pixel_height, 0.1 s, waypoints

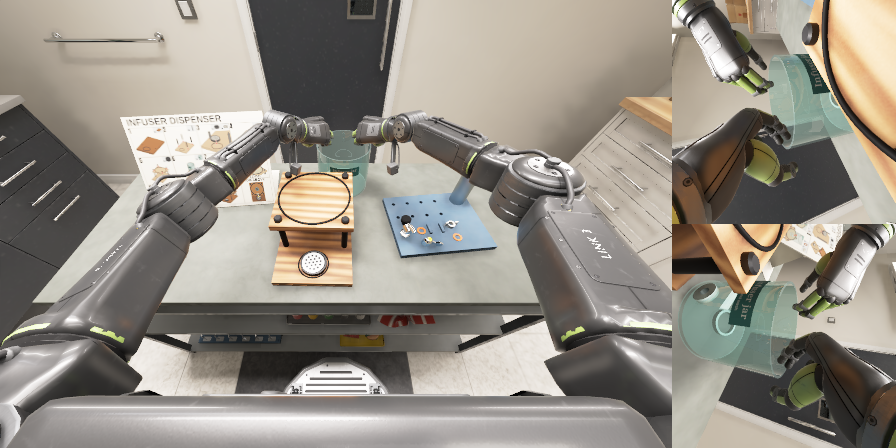R 111 417 674, 19 66 73, -97 0 26, 36, tips 15 21 124, 24 72 125, 6 72 125, -10 40 66, -21 39 60. L -69 418 672, -20 65 73, -97 -1 -25, 36, tips 15 -21 124, 24 -72 125, 6 -72 125, -10 -40 66, -21 -39 60. Base. Head 0 52. Camera 598, 0 79 62, 100 0 0

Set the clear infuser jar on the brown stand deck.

R368147159500502500499t500500500i500500500m500501500r500500500l500501499 L315147160500498500499t500500500i500500500m500500500r500499500l500500499 B500501500 E499495
